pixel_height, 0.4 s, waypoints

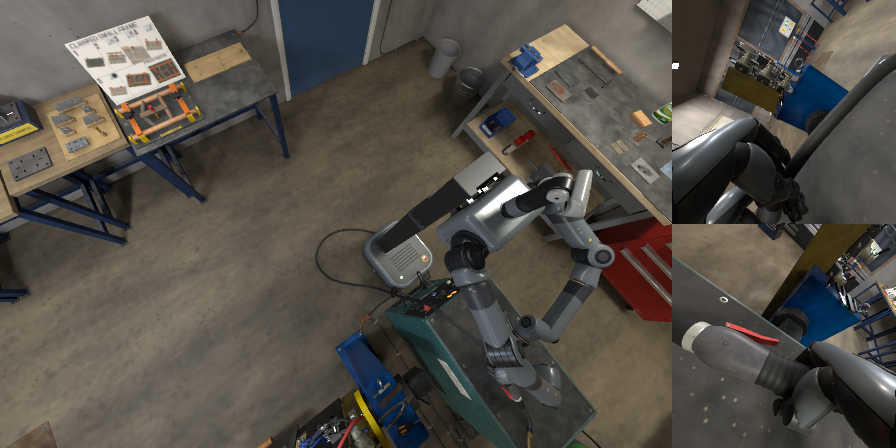R 794 1198 -309, 18 97 16, -90 23 -38, 1, tips 16 32 121, 24 51 123, 6 49 121, -13 52 121. L 737 1131 -240, 5 90 -43, 81 22 55, 16, tips 17 -24 125, 24 -56 125, 6 -57 126, -13 -52 121. Base. Camera 1227, 6 96 28, 100 -7 0

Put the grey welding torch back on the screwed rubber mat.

R495368029499500499566t501467502i503535502m500534505r497534500 L490354097500500500485t501478494i499511496m500506497r500501500 B500500500
